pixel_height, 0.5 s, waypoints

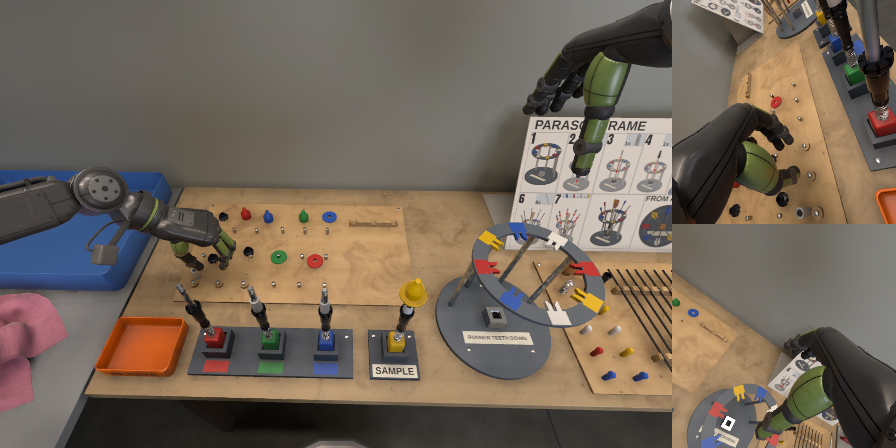R 252 208 322, 0 100 0, 0 0 100, 96, tips 15 -12 123, 21 106 124, 4 106 125, -13 107 122, -28 104 102. L -241 517 353, 0 100 0, -97 0 -23, 28, tips 15 -25 124, 24 -68 126, 7 -68 125, -10 -40 66, -22 -39 60. Base. Head 0 49. Camera 619, 0 75 66, 100 0 0

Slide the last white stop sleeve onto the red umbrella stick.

R556130412500500500500 L190263051500488500501t500501500i500501499m500500500r500500499l500500500 B500500500
